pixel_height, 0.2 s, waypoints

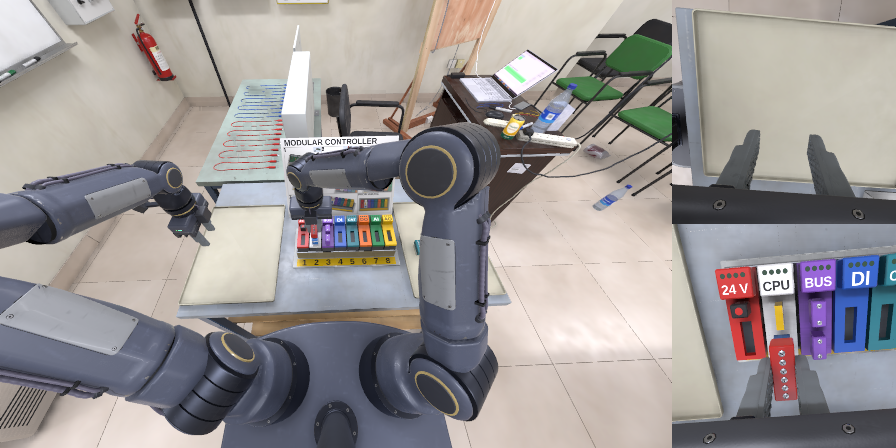R -66 569 391, 0 100 0, 100 0 3, 19. L -374 549 352, 0 100 0, -3 0 100, 42. Base. Head -2 54. Camera 729, 0 81 58, 100 0 0

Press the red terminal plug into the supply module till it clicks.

R301229140500500501481 L206234180
